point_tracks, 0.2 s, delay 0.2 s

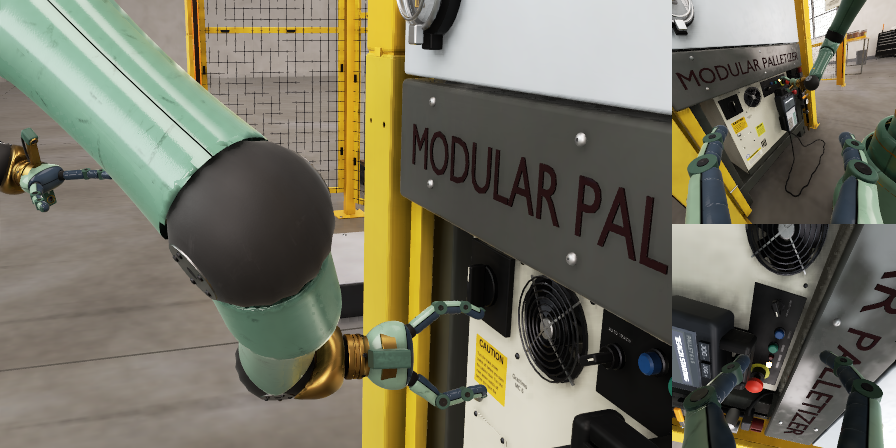R 120 111 650, 98 0 17, -2 -100 9, 55, tips 0 -33 96, 0 33 97. L -323 -42 939, 80 22 -56, -59 43 -68, 83, tips 0 50 96, 0 -49 97. Camera 962, 0 -97 -25
0: (337.4, 356.0, 0.629)
1: (475.6, 395.7, 0.646)
2: (472.7, 308.0, 0.653)
3: (0.000, -0.033, 0.096)
4: (0.000, 0.033, 0.097)
10: (21.6, 171.9, 1.006)
11: (40.6, 206.5, 0.904)
12: (109.0, 173.3, 0.974)
13: (0.000, 0.050, 0.096)
14: (0.000, -0.049, 0.097)

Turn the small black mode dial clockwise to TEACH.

0: (309.9, 348.5, 0.619)
1: (451.0, 389.0, 0.636)
2: (448.1, 299.4, 0.643)
3: (0.000, -0.032, 0.097)
4: (0.000, 0.034, 0.097)
10: (21.7, 171.8, 1.006)
11: (40.8, 206.5, 0.904)
12: (109.1, 173.3, 0.974)
